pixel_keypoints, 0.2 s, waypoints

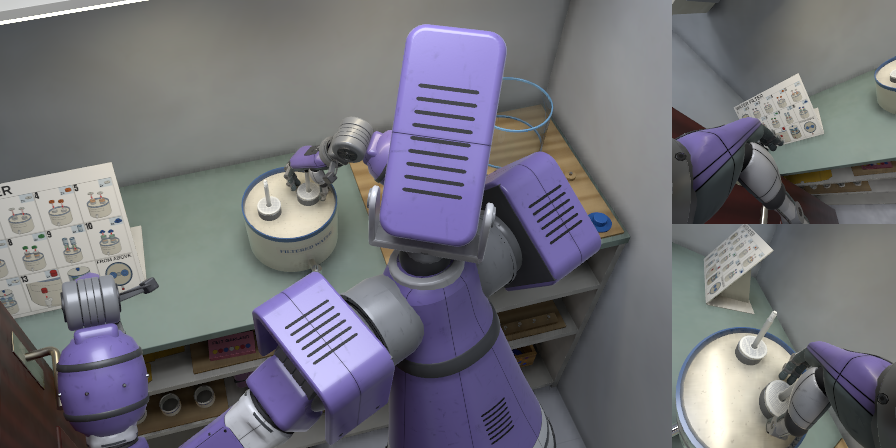R -61 -76 1546, 2 62 79, -85 -41 34, 55, tips 14 11 124, 24 81 126, 7 81 125, -10 42 57. L -380 158 1164, 3 63 78, 61 61 -51, 96, tips 15 12 123, 21 -106 124, 4 -106 125, -13 -107 122. Base. Camera 1307, -3 -63 -78

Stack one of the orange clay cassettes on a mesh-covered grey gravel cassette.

R469384493487452493457430495t500499500i500500500m500500500r500498506 L251579500 B500500500
